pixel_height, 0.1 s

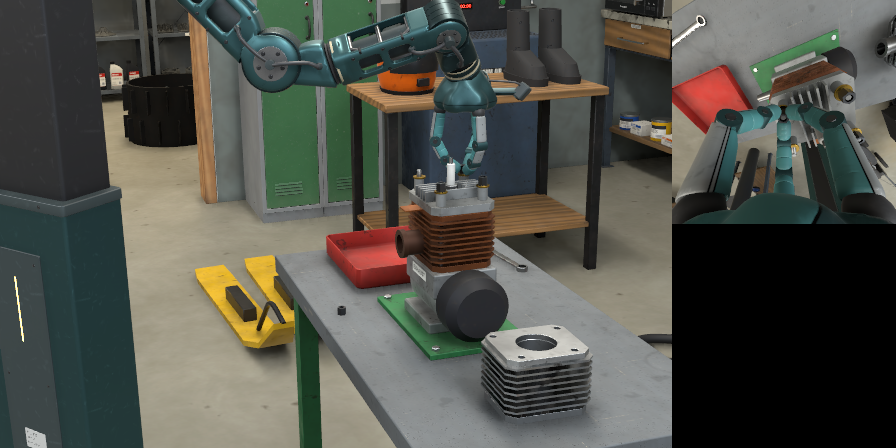R 198 407 1610, 0 100 0, -57 -1 -82, 8, tips 0 -13 150, 10 6 152, -11 6 151. Base. Camera 664, -1 30 95, 100 3 0

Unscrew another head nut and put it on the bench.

R463163258501445500492t500502499i497498498m503498498 B500500500
